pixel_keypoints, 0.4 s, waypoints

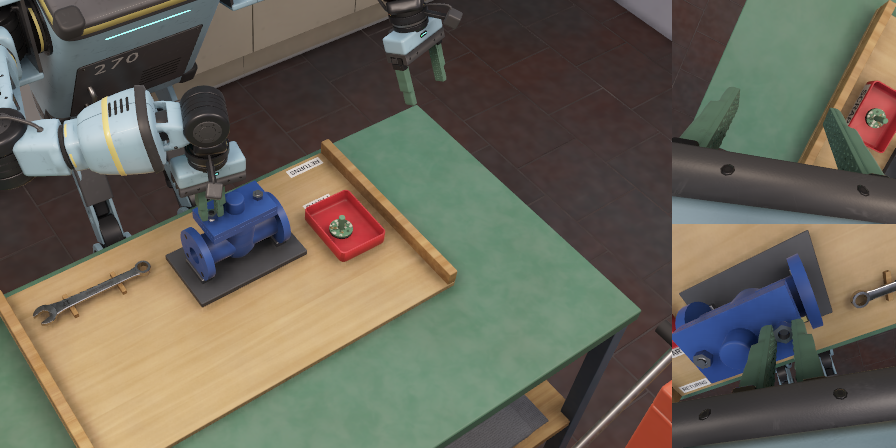R -208 -23 1560, -6 66 75, -90 29 -32, 16. L 162 -251 1708, 25 80 54, -65 56 -52, 80. Base. Camera 1341, 5 -65 -75

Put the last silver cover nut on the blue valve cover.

R372401501380478497369477505 L574204500 B500500500
